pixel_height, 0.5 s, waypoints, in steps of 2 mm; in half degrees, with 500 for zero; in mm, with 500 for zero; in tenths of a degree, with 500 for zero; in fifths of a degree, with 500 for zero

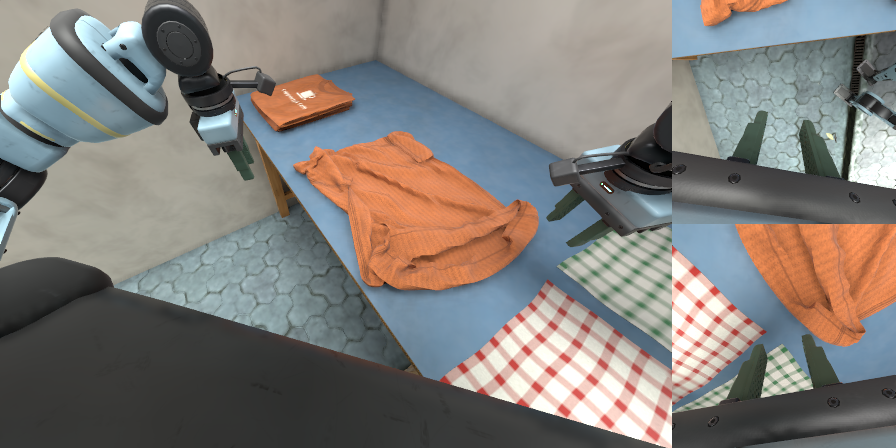R 385 306 212, 16 99 5, -14 -3 99, 40. L -178 298 356, 7 100 3, 21 1 -98, 37. Base. Head 14 54. Camera 1255, 0 81 58, 100 0 0

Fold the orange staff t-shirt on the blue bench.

R567218467502476491497 L296180472501480496500 B500500500 E500499
